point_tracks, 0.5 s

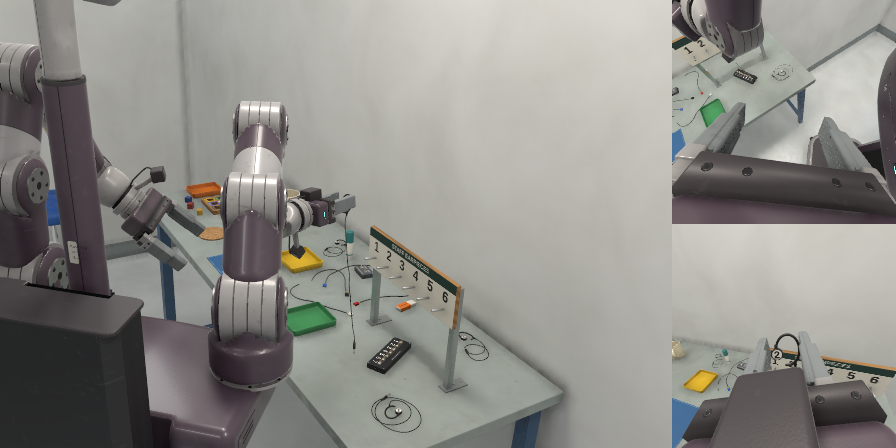R 14 -52 1564, 68 -24 69, 73 16 -66, 38. L -286 41 1361, 74 61 30, -19 61 -77, 94. Base. Camera 1024, 3 -91 -41
0: (302.9, 212.0, 1.480)
1: (331.6, 197.6, 1.583)
2: (351.0, 201.3, 1.544)
10: (135.9, 206.5, 1.325)
11: (176.2, 263.8, 1.317)
12: (196.9, 226.3, 1.405)
base: (0.000, 0.000, 0.000)

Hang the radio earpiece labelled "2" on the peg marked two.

0: (303.0, 212.0, 1.480)
1: (332.7, 197.8, 1.580)
2: (350.1, 201.1, 1.546)
10: (136.0, 206.5, 1.324)
11: (176.3, 263.9, 1.317)
12: (197.0, 226.3, 1.404)
base: (0.065, 0.098, -0.161)
